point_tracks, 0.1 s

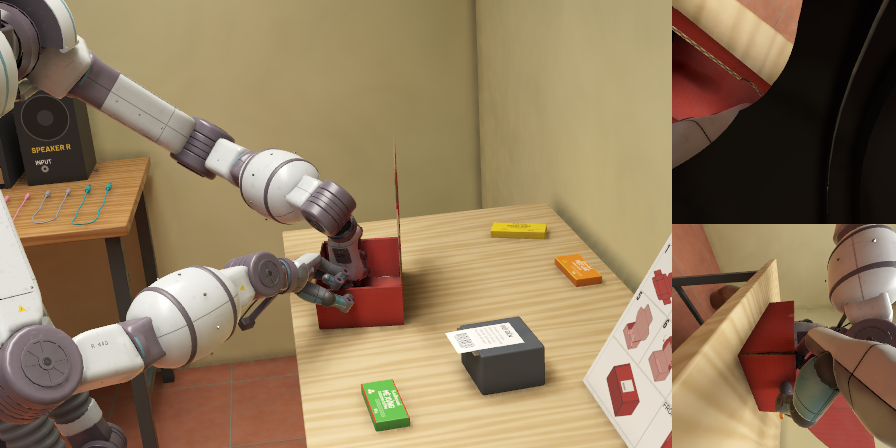R 35 140 1794, 86 42 28, -1 -53 85, 0, tips 25 46 133, 27 71 136, 9 56 79. L 54 62 2019, 36 -11 93, -7 -99 -9, 8, tips 24 -37 132, 27 -76 133, 8 -54 91. Base. Camera 823, -8 -93 -35
0: (298.3, 270.4, 1.761)
1: (353.1, 298.8, 1.786)
2: (352.8, 292.6, 1.803)
3: (0.025, 0.046, 0.133)
4: (0.027, 0.071, 0.136)
5: (0.009, 0.056, 0.079)
10: (340.2, 259.5, 1.908)
11: (359.4, 245.1, 2.018)
12: (360.3, 258.1, 2.021)
13: (0.024, -0.037, 0.132)
14: (0.027, -0.076, 0.133)
15: (0.008, -0.054, 0.091)
base: (0.000, 0.000, 0.000)

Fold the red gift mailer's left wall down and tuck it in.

0: (298.8, 270.7, 1.757)
1: (353.7, 299.2, 1.782)
2: (353.3, 293.0, 1.799)
3: (0.027, 0.055, 0.129)
4: (0.031, 0.053, 0.125)
10: (340.4, 262.0, 1.919)
11: (359.3, 245.2, 2.028)
12: (360.3, 258.8, 2.031)
13: (0.024, -0.036, 0.133)
14: (0.026, -0.082, 0.136)
15: (0.008, -0.054, 0.093)
